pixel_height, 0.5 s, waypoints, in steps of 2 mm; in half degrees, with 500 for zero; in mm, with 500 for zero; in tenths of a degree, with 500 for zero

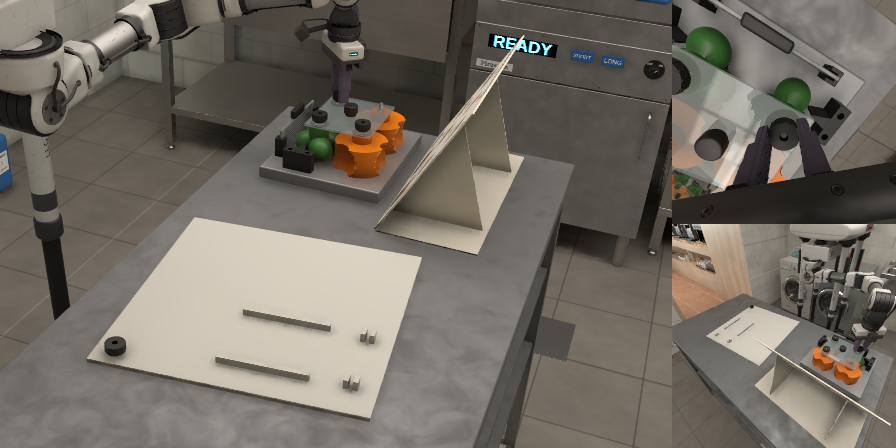R 46 758 1775, 0 100 0, -37 0 93, 27. Base. Camera 1760, 3 52 86, 100 -5 0

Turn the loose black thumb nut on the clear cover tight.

R339092502500525499511 B500500500
